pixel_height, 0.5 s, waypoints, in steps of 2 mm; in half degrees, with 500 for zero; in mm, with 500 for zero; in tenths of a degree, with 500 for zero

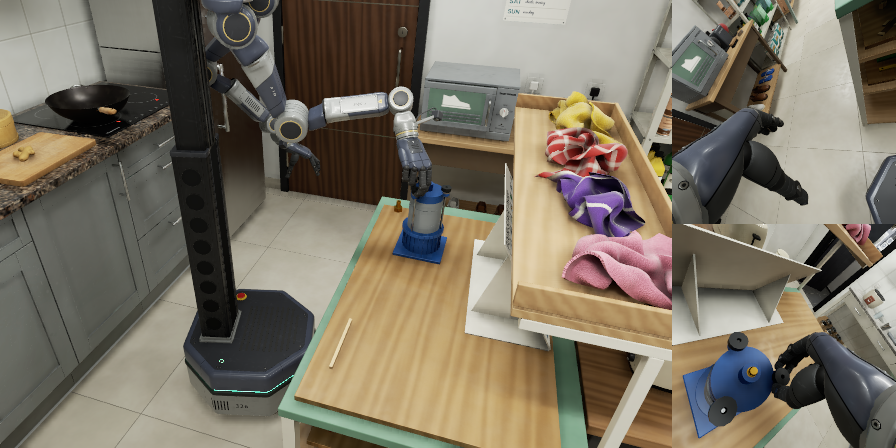R 230 626 1184, 0 100 1, 33 1 -95, 19, tips 15 30 125, 24 62 126, 6 64 125, -9 40 59, -21 40 53. L -115 858 1734, 0 100 0, -97 0 -26, 96, tips 15 12 123, 21 -106 124, 4 -106 125, -13 -107 122, -28 -104 102. Base. Camera 1655, 1 53 85, 100 -2 0

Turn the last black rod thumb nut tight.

R416188515499614500485t502518495i498490497m500491497r499502497l500501499 L302173398500500500500 B500500500
